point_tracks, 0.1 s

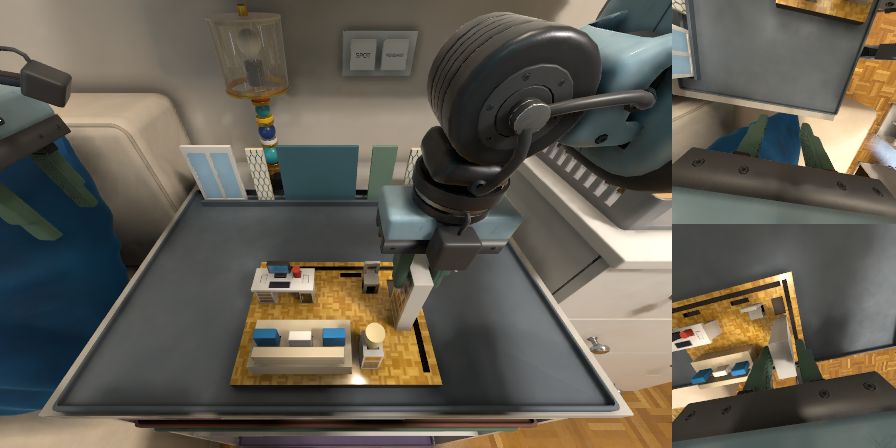R 98 64 297, 0 70 71, 100 0 0, 32. L -321 -13 287, 1 70 72, -5 71 -70, 45. Base. Head 0 45. Camera 390, 0 -71 -71
0: (447.1, 199.5, 0.212)
1: (394.1, 275.4, 0.298)
2: (436.3, 275.3, 0.297)
10: (-53.7, 105.6, 0.201)
11: (38.2, 232.2, 0.264)
12: (84.5, 194.4, 0.310)
base: (0.000, 0.000, 0.000)
head: (0.000, 0.787)

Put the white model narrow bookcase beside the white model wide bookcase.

0: (456.3, 176.2, 0.196)
1: (397.3, 263.5, 0.281)
2: (442.0, 263.5, 0.281)
10: (-54.0, 105.5, 0.201)
11: (38.0, 232.2, 0.264)
12: (84.4, 194.3, 0.310)
